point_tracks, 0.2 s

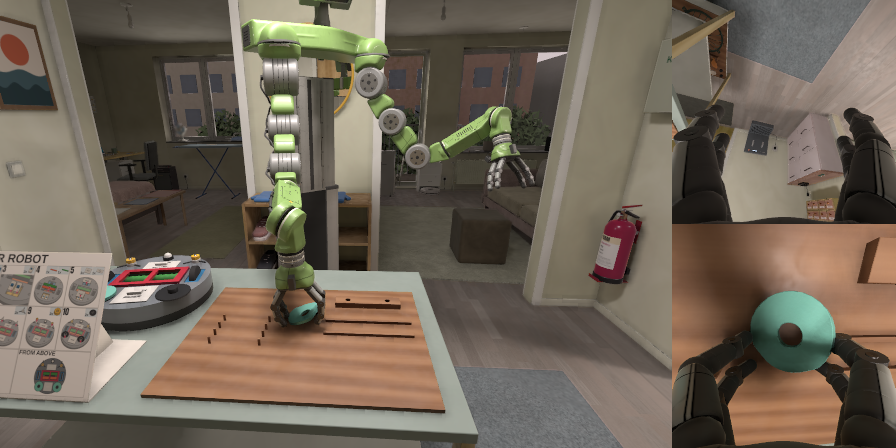R -88 232 825, 10 95 31, 99 -9 -6, 68, tips 19 -42 147, 18 42 147, -18 42 147, -18 -42 146. L 624 -139 1169, 14 98 -12, 96 -10 27, 126, tips 18 74 147, 18 -74 147, -18 -74 147, -18 74 147. Base. Camera 506, -1 -95 -31
0: (293.5, 272.5, 0.788)
1: (283.1, 316.5, 0.828)
2: (317.5, 314.1, 0.823)
3: (0.019, -0.042, 0.147)
4: (0.018, 0.042, 0.147)
5: (-0.018, 0.042, 0.147)
6: (-0.018, -0.042, 0.146)
10: (503.3, 151.8, 1.183)
11: (526.3, 182.6, 1.189)
12: (493.1, 185.5, 1.149)
13: (0.018, 0.074, 0.147)
14: (0.018, -0.074, 0.147)
15: (-0.018, -0.074, 0.147)
16: (-0.018, 0.074, 0.147)
base: (0.000, 0.000, 0.000)

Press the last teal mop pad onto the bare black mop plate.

0: (299.0, 274.7, 0.776)
1: (288.3, 319.0, 0.817)
2: (322.9, 317.3, 0.808)
3: (0.019, -0.041, 0.147)
10: (503.2, 151.7, 1.183)
11: (526.2, 182.5, 1.189)
12: (493.0, 185.4, 1.150)
